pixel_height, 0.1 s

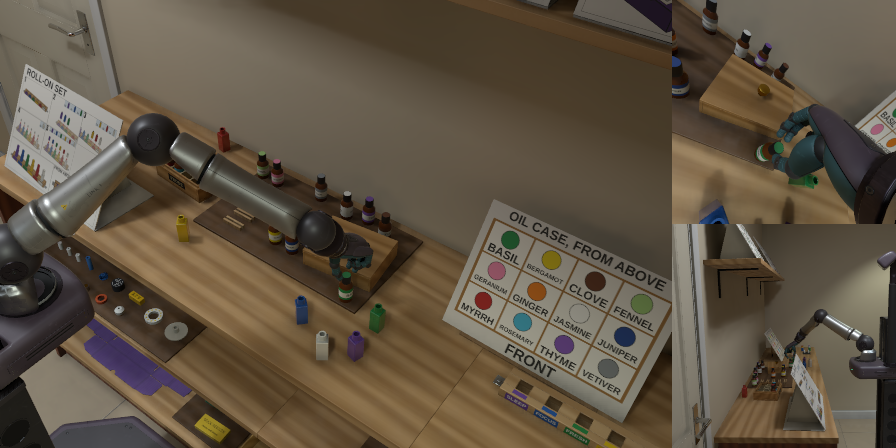R 40 1108 1073, -1 100 0, 68 0 74, 27, tips 15 26 124, 24 68 125, 6 68 125, -10 41 66, -22 39 60. Base. Camera 1207, 1 67 74, 100 -2 0

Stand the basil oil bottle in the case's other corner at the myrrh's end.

R345274085500500500501t499501500i500500500m500499500r500500500l500500500 B500500500
